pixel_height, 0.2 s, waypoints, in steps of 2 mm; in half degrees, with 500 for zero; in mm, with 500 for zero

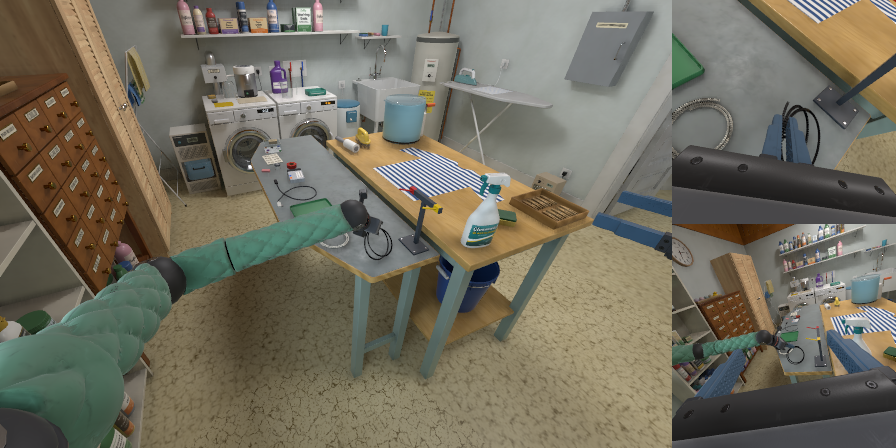R 454 257 390, -59 7 80, 81 2 59, 110. L 119 602 803, 36 68 64, 87 1 -50, 8. Camera 1508, 0 59 81, 100 0 0

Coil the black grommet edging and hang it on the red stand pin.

R617208626500500500500 L371217472501479500493
